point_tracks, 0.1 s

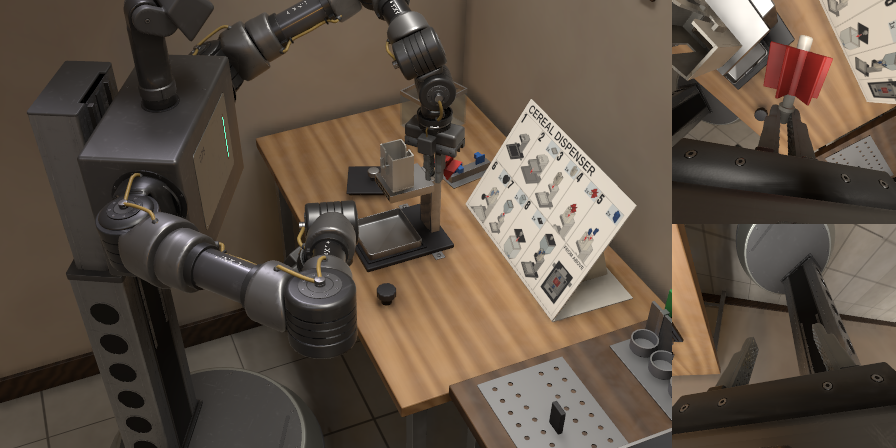R -85 130 1668, -37 45 81, -64 51 -57, 68. L 201 -101 1802, 6 77 63, 85 29 -44, 11. Base. Camera 1342, -5 -77 -64
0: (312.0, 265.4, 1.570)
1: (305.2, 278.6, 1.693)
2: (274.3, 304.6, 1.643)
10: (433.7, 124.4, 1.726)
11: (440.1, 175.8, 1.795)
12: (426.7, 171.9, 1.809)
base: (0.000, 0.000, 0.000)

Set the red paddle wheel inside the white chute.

0: (311.9, 265.4, 1.570)
1: (305.2, 278.7, 1.693)
2: (274.2, 304.7, 1.643)
10: (412.1, 102.0, 1.726)
11: (415.9, 154.3, 1.796)
12: (408.5, 150.5, 1.808)
